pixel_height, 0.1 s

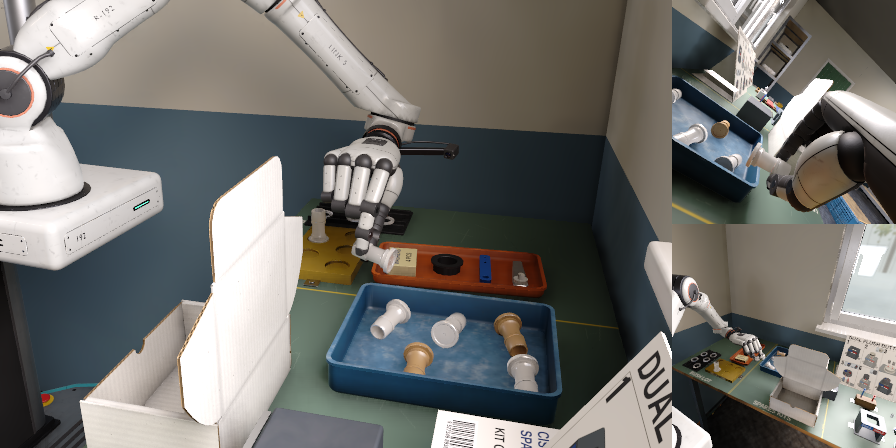R 44 376 882, -19 82 -55, -21 -58 -79, 8, tips 21 45 176, 22 85 178, 9 64 89, -14 60 79, -31 60 72. Base. Camera 478, 0 36 93, 100 0 0

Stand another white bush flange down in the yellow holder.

R361235104496480520492t502512497i502488496m500500500r499501500l501500500
